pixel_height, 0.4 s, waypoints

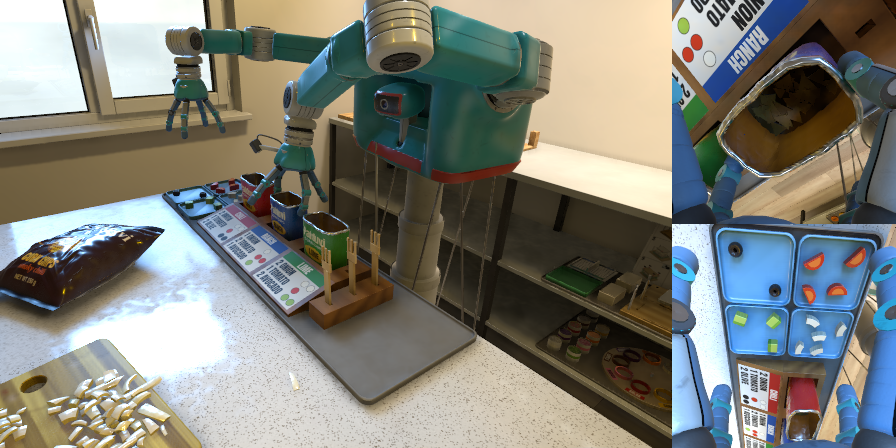R -369 255 1136, 0 100 0, 100 0 -8, 126, tips 0 -73 123, 72 0 123, 0 72 123, -72 0 123. L -95 346 844, -16 98 -13, -58 1 81, 88, tips 0 52 123, 88 0 115, 0 -49 123, -91 0 113. Base. Camera 449, 1 42 91, 100 -2 0

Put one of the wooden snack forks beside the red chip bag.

R195127193 L288202103501500501520t500511500i504500497m500487500r498500498 B500500500
